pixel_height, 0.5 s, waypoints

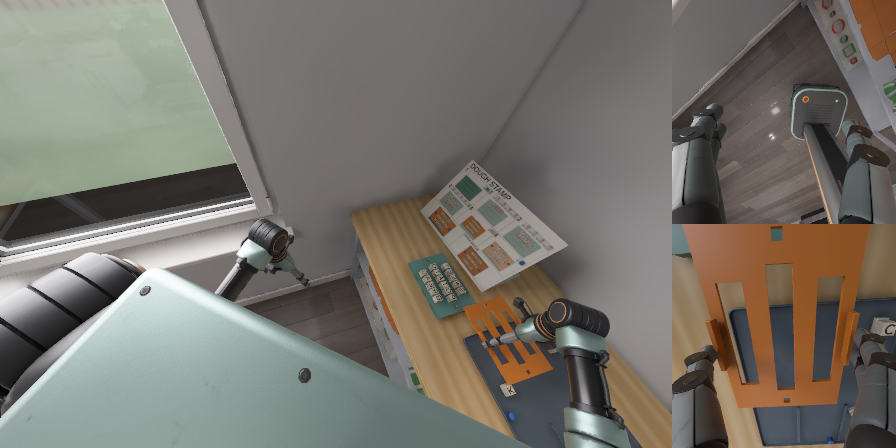R 520 748 116, 1 100 0, 97 -1 25, 126, tips 0 -81 142, 12 80 143, -12 80 143. L -162 690 289, 0 100 0, 92 0 -39, 126, tips 0 75 145, 12 -74 147, -12 -74 147. Base. Camera 844, 0 81 58, 100 0 0

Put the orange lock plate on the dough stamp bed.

R471302096500501501500t500516506i500487505m500488505 L285275154500500500500 B500500500
